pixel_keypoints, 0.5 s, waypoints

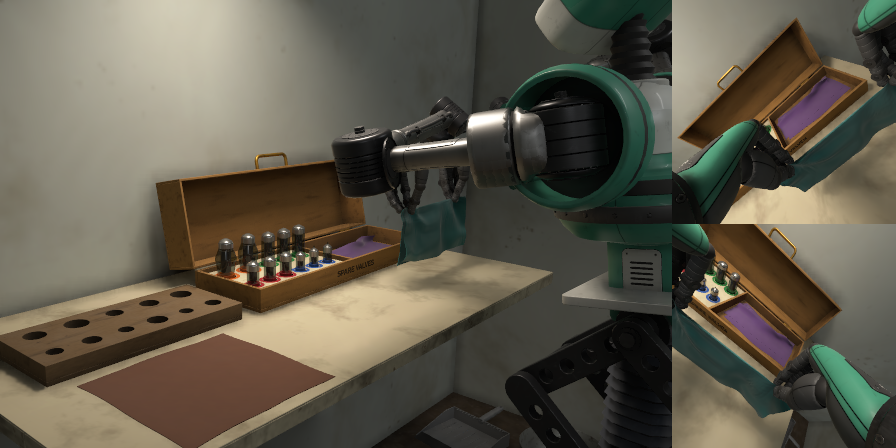R 274 -65 1540, -2 98 20, -85 -13 52, 0, tips 17 41 125, 22 53 126, 4 51 126, -13 47 122, -27 49 109. L 151 -36 1388, -3 98 22, 71 17 -68, 0, tips 15 -37 125, 20 -50 125, 4 -50 126, -12 -47 122, -28 -49 109. Base. Camera 1209, 2 -98 -21

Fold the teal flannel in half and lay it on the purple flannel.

R619380500619458501611456501t500519492i498486495m501495498l500500500 L573388500575475498565472502t502478492i500509496m500505497r500500500l500500500 B576500500
